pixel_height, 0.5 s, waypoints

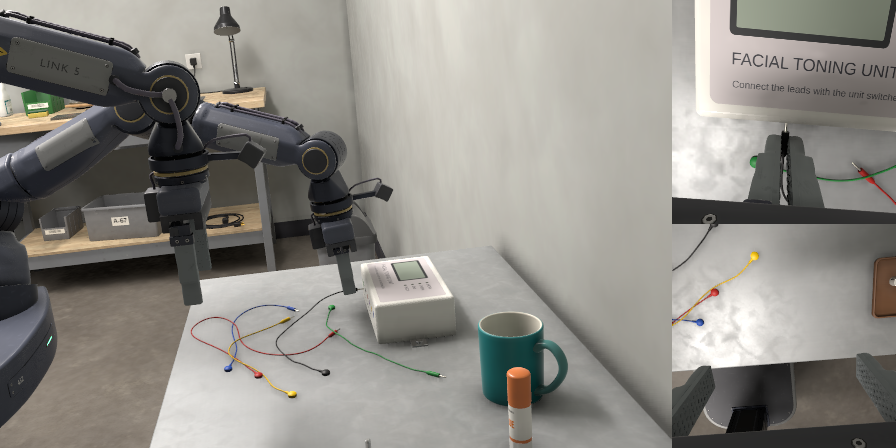R -198 296 865, 0 100 0, 8 0 -100, 110. L -23 443 1177, 9 100 0, 8 0 -100, 5. Camera 491, -3 27 96, 100 10 0

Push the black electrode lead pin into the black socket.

R197276195 L356283048500499501496
